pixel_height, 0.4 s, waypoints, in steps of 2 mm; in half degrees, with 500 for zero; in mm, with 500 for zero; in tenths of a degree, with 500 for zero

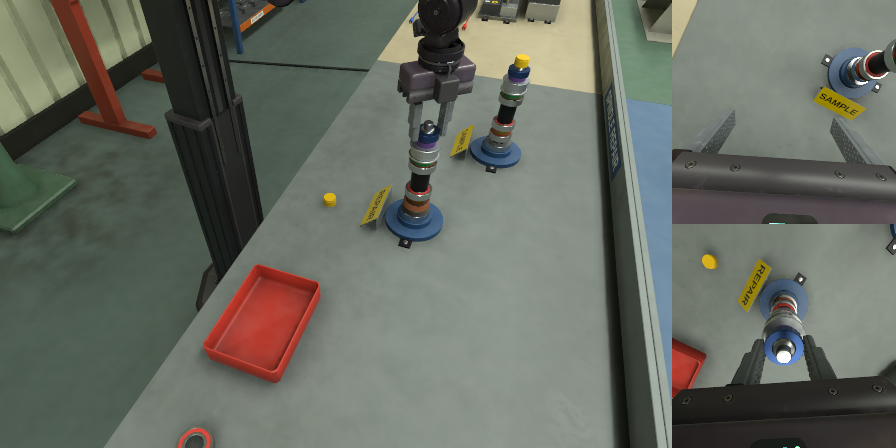R 154 432 657, 0 100 0, 96 0 29, 43. L 274 456 1054, 34 94 1, 2 0 -100, 110. Base. Camera 1477, -1 71 70, 100 1 0

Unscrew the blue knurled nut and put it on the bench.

R427129522500468500511 L451045510 B500500500
